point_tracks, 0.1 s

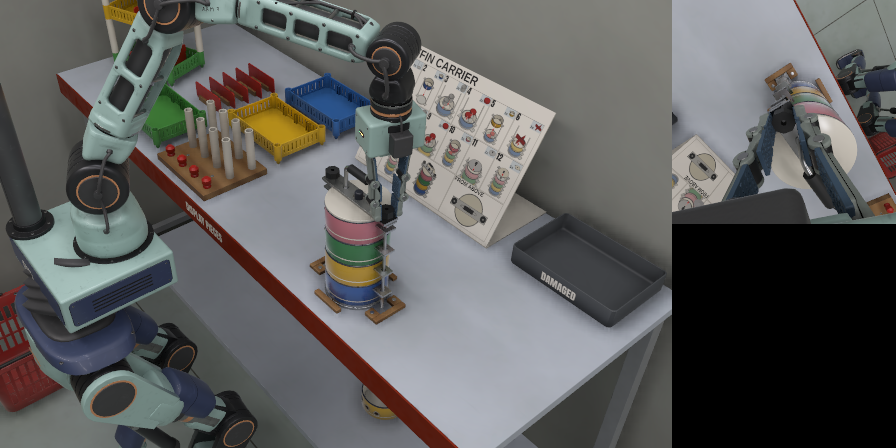R 84 -32 1260, 0 77 64, -93 23 -27, 25. Base. Camera 1011, 0 -78 -63
0: (388.4, 143.8, 1.183)
1: (397.6, 201.0, 1.266)
2: (373.1, 207.0, 1.253)
base: (0.000, 0.000, 0.000)

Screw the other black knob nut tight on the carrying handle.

0: (388.1, 143.8, 1.181)
1: (391.6, 204.6, 1.257)
2: (379.5, 203.9, 1.258)
